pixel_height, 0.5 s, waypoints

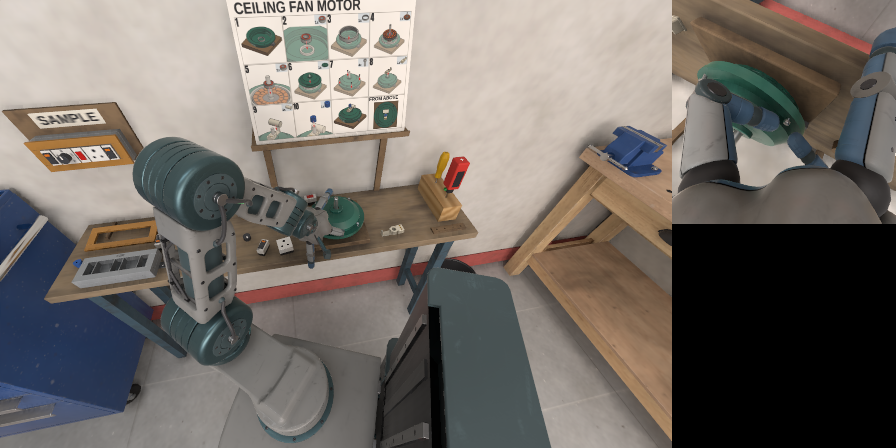R -47 642 567, 18 79 59, -95 0 30, 21, tips 0 -20 127, 122 0 140, 0 19 128, -122 0 140. Base. Head -78 48. Camera 701, 0 74 67, 100 0 0

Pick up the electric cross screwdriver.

R319223091500505504501t500500500i502500499m500501500r498500498 B500500500 E500500
